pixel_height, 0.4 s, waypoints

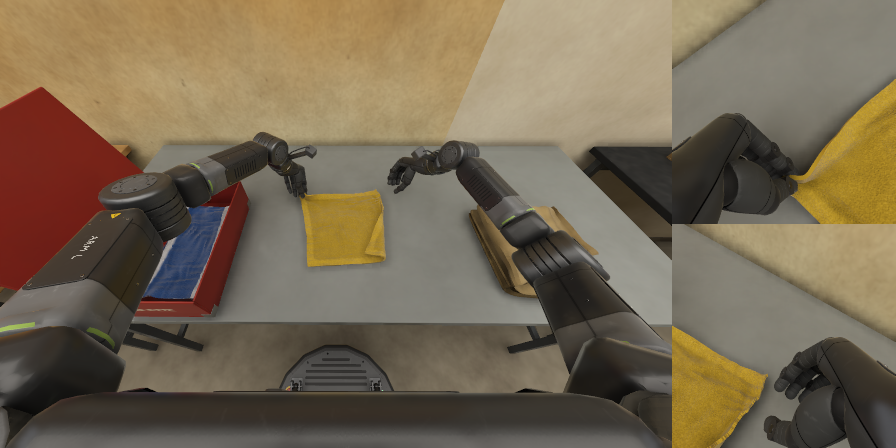R 194 518 549, -36 93 -10, -26 0 97, 26, tips 15 26 124, 21 67 125, 4 67 125, -13 68 121, -28 70 109. L -115 558 551, 16 95 -28, -10 -27 -96, 0, tips 15 -43 124, 21 -51 126, 4 -49 126, -13 -47 122, -28 -49 109. Base. Head 0 52. Camera 600, 0 80 60, 100 0 0

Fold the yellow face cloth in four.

R392184081501501498507t500496500i500504500m500504500r500504500l500504500 L302193042t506461476i497525487m501512492r500500500l500500500 B500500500 E500500
